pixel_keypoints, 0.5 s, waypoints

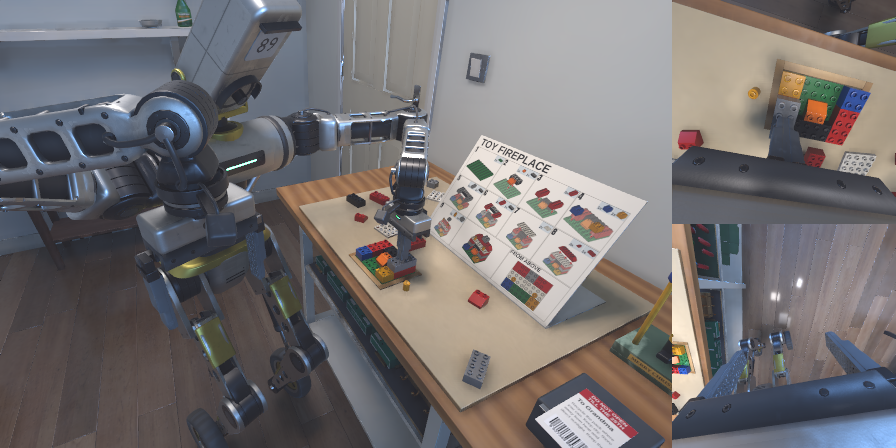R -146 81 448, 0 85 52, -69 37 -62, 110. L 159 71 872, 0 86 52, -45 -46 76, 0. Base. Camera 588, 1 -85 -52

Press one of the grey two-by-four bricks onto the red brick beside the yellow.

R364471500425563501330642501 L571469494563531498569540492 B500500500
